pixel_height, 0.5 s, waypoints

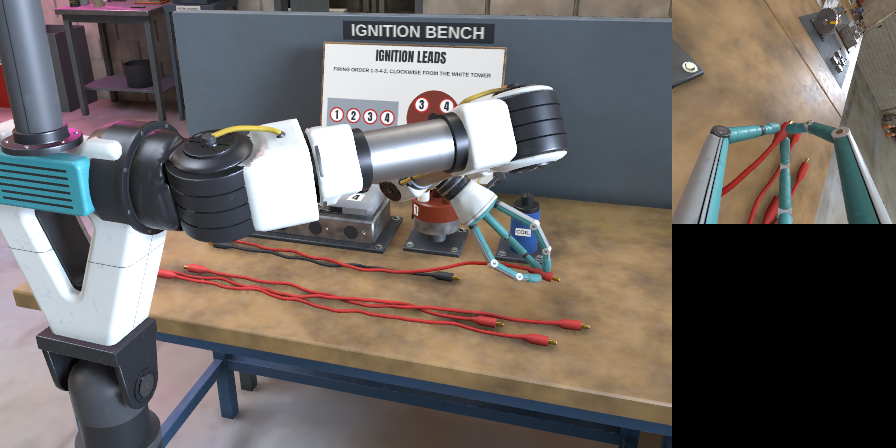R 340 629 1084, 68 66 -32, -12 -33 -94, 12, tips 0 -14 198, 9 5 197, -11 8 198. Base. Camera 699, -2 43 90, 100 4 0

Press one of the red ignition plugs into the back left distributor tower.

R522225142533525522488t500508497i496498498m509490496 B500500500
